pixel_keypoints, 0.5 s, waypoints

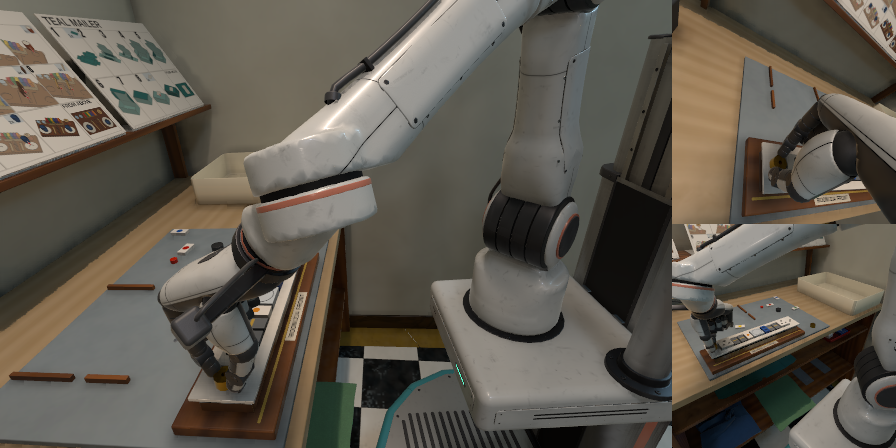R -136 178 431, 3 88 47, -86 -22 47, 7, tips 22 48 176, 22 87 178, 10 64 89, -14 61 80, -31 59 72. Base. Camera 429, -6 -89 -45

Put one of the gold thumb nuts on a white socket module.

R368602502399725499379709506t500496500i500504500m500500500r500500499l501499500 B500500500
